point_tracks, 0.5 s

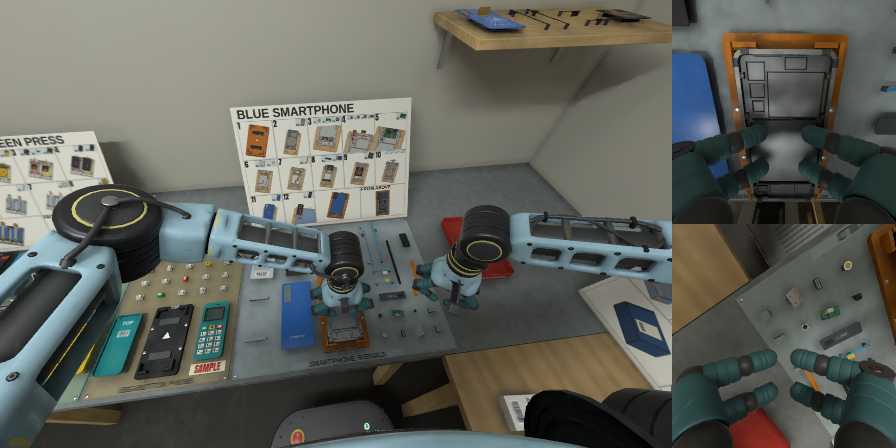R 226 157 551, 0 64 77, -92 -30 25, 10, tips 19 -13 109, 19 13 109, -19 13 109, -19 -14 109. L 12 198 598, 0 65 76, 99 -9 8, 28, tips 19 22 109, 19 -22 109, -19 -22 109, -19 22 109. Base. Head -8 50. Camera 601, 0 -64 -77
0: (458.9, 266.8, 0.459)
1: (445.4, 297.3, 0.547)
2: (431.1, 292.1, 0.555)
3: (0.019, -0.013, 0.109)
4: (0.019, 0.013, 0.109)
5: (-0.019, 0.013, 0.109)
6: (-0.019, -0.014, 0.109)
10: (341.0, 283.1, 0.506)
11: (350.3, 305.3, 0.600)
12: (330.1, 307.7, 0.596)
13: (0.019, 0.022, 0.109)
14: (0.019, -0.022, 0.109)
15: (-0.019, -0.022, 0.109)
16: (-0.019, 0.022, 0.109)
base: (0.000, 0.000, 0.000)
head: (-0.131, 0.872)

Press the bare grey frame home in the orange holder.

0: (458.9, 266.9, 0.459)
1: (445.5, 297.4, 0.547)
2: (431.1, 292.2, 0.555)
4: (0.019, 0.014, 0.109)
5: (-0.019, 0.014, 0.109)
10: (340.8, 287.0, 0.518)
11: (350.0, 308.1, 0.612)
12: (330.1, 310.5, 0.608)
14: (0.019, -0.023, 0.109)
